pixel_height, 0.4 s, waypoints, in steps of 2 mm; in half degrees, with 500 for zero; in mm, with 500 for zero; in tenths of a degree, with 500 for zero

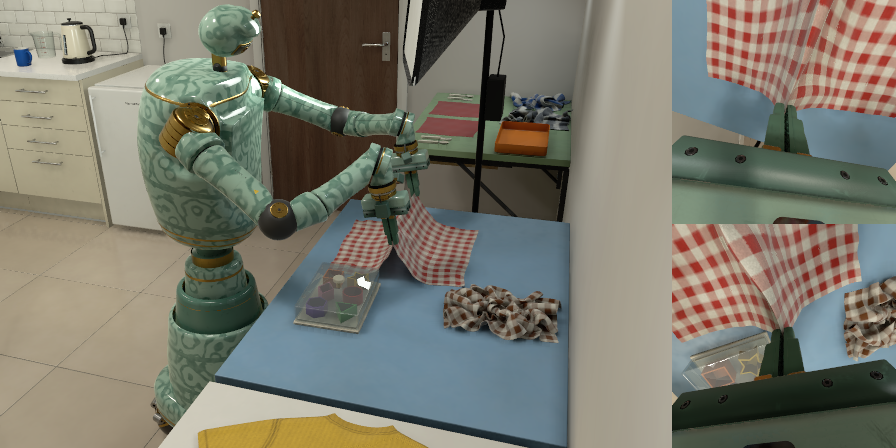R 129 738 1469, 20 98 -6, 93 -21 -30, 2. L 218 739 1777, 21 98 -7, -93 22 30, 2. Base. Camera 1638, -1 43 90, 100 2 0

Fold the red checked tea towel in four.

R393218476494500482501 L416173476494500482501 B500500500
